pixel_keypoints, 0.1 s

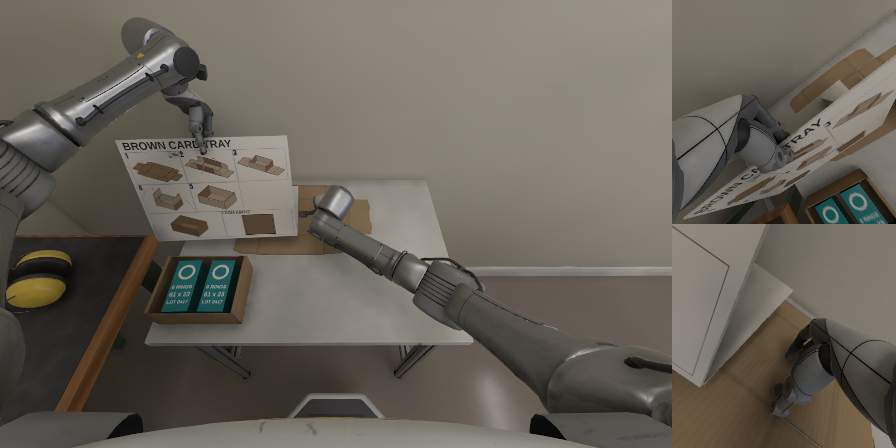R -60 -4 925, -13 65 75, -17 -76 62, 27, tips 15 20 122, 17 79 122, 6 47 80, -11 43 71. L -335 -193 699, -1 92 38, -1 38 -92, 0, tips 17 -39 134, 24 -53 135, 6 -53 134, -11 -51 131. Base. Head 0 52. Camera 732, 0 -61 -79

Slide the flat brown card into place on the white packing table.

R485463511482510506481491513t500500501i499503503m500500499r500500499 L360309504367387503371385503t497470487i496517492m500505497r500505498 B500500500
